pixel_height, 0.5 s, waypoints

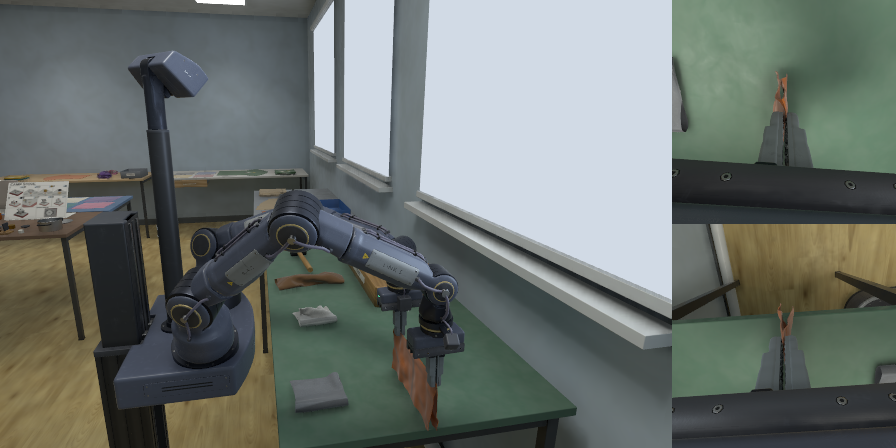R 213 546 770, 4 100 1, -98 4 -19, 2. L 170 547 983, 4 100 0, 98 -4 19, 2. Base. Camera 688, 0 25 97, 100 0 0

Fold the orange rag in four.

R433378142500500500498 L399329141500500500498 B500500500
